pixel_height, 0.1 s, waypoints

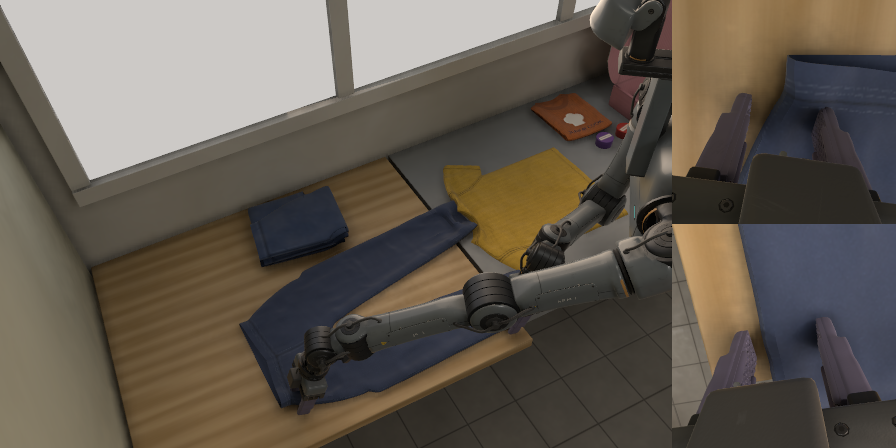R 307 1338 891, -33 94 -11, -41 -3 91, 50. L -202 1338 703, -33 94 -7, -30 -4 95, 50. Base. Camera 1355, -6 73 68, 100 9 0

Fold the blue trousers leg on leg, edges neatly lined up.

R505318014501500499482 L300396015500500500485 B500500500
